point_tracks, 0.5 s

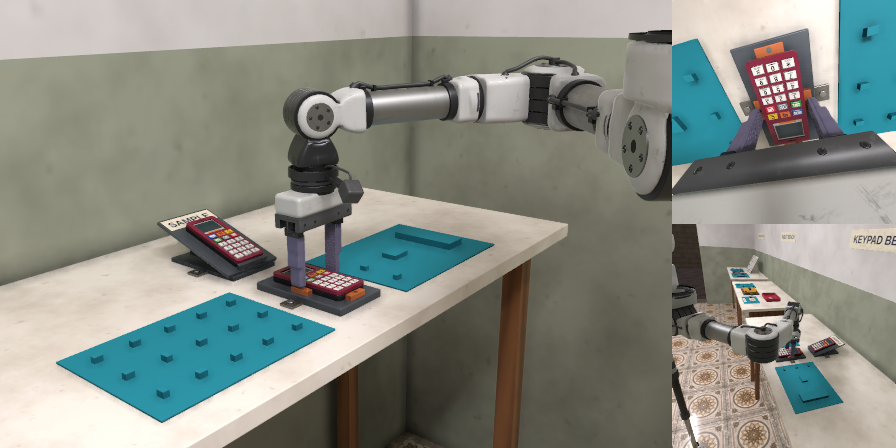R -29 66 1004, 2 96 29, -64 23 -74, 64. Base. Camera 386, -1 -96 -29
0: (312.7, 187.7, 0.969)
1: (333.5, 261.0, 1.035)
2: (295.0, 277.5, 0.973)
base: (0.000, 0.000, 0.000)

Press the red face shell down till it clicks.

0: (313.6, 183.4, 0.964)
1: (334.3, 257.3, 1.030)
2: (295.8, 273.7, 0.969)
